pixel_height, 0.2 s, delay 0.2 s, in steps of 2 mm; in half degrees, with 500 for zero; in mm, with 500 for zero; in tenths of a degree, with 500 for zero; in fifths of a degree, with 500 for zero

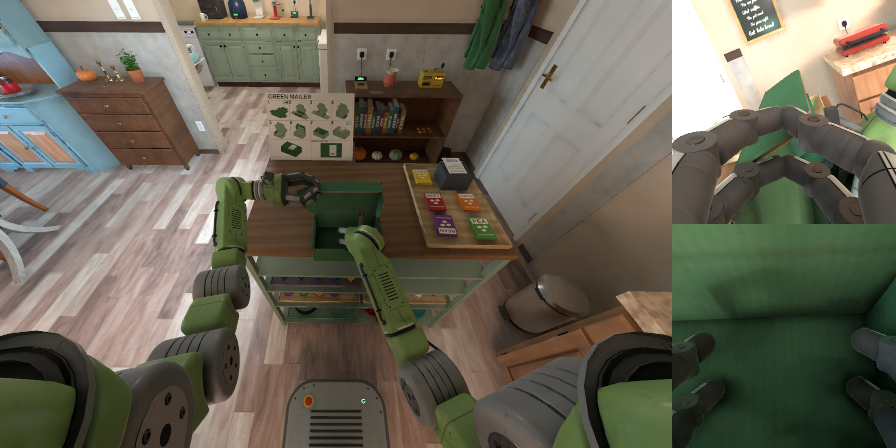R 76 648 493, 1 73 68, 100 0 -2, 88, tips 18 -52 147, 18 52 146, -18 52 146, -18 -51 147. L -58 449 512, 100 0 2, 2 38 -93, 0, tips 20 3 145, 18 -6 146, -18 -4 144, -18 4 146. Base. Head 0 50. Camera 1577, 0 77 64, 100 0 0

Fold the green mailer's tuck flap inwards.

R356236458498499500499t500500500m500488501r500507501 L317193553558501501500t499470478i500546461m500541467r500455461 B500500500 E500500
